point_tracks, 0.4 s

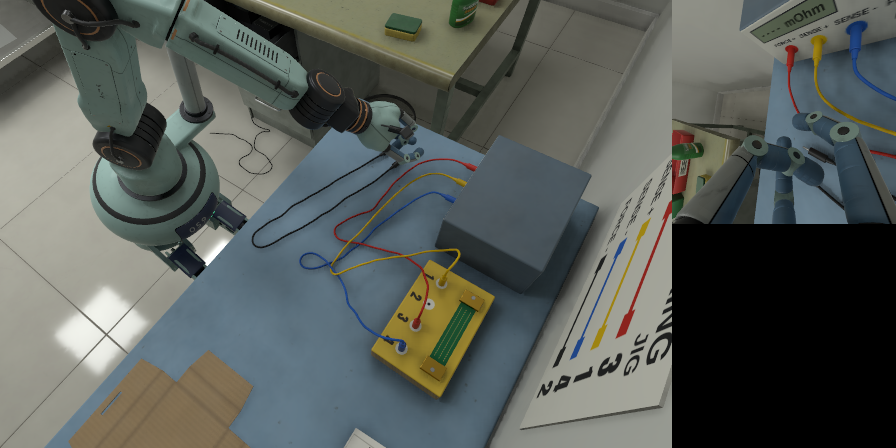R 164 -167 835, 79 16 60, -55 63 55, 28, tips 0 28 103, 17 9 147, -16 9 147. Base. Camera 744, -6 -49 -87
0: (372.8, 122.9, 0.763)
1: (424.1, 131.9, 0.821)
2: (408.5, 149.5, 0.848)
3: (0.000, 0.028, 0.103)
4: (0.017, 0.009, 0.147)
5: (-0.016, 0.009, 0.147)
base: (0.000, 0.000, 0.000)

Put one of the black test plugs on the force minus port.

0: (360.1, 148.2, 0.768)
1: (396.6, 148.4, 0.858)
2: (382.9, 166.9, 0.875)
4: (0.017, 0.010, 0.147)
